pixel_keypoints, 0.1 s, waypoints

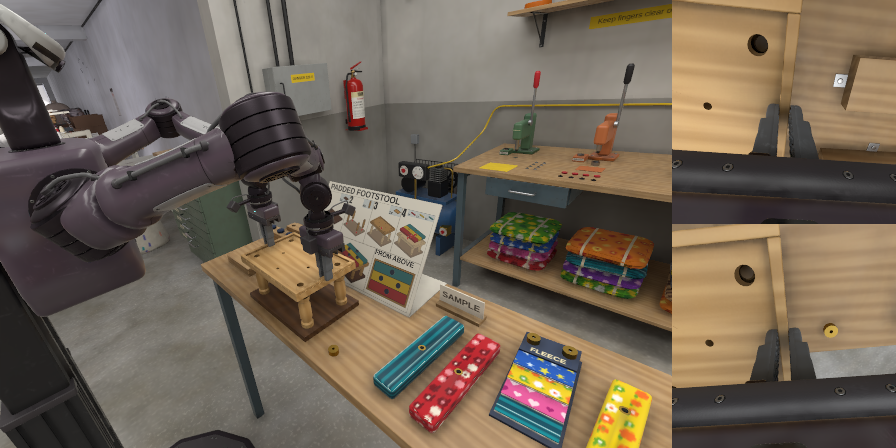R -25 122 804, 10 91 40, 66 25 -71, 10. L -203 52 995, 10 91 41, -66 -25 71, 10. Base. Camera 589, -10 -91 -41

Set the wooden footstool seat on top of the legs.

R483506501486569497492574505 L424468501430522497434524503 B500500500
